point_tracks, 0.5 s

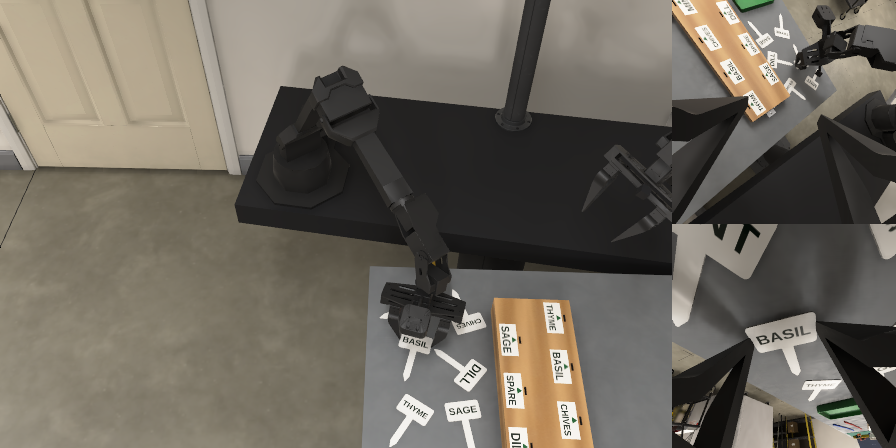R 151 216 1331, -7 82 57, 95 22 -21, 59. L 440 -4 1163, -58 68 45, -59 -73 34, 66. Camera 2039, -4 -63 -78
0: (424.3, 288.9, 1.262)
1: (395.0, 332.2, 1.339)
2: (435.8, 343.0, 1.323)
10: (659.6, 168.5, 1.108)
11: (583.6, 201.4, 1.177)
12: (621.1, 239.7, 1.148)

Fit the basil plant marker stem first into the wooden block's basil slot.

0: (424.7, 279.7, 1.233)
1: (405.9, 323.5, 1.317)
2: (440.8, 334.5, 1.290)
10: (659.5, 168.5, 1.108)
11: (583.6, 201.5, 1.177)
12: (621.1, 239.7, 1.148)
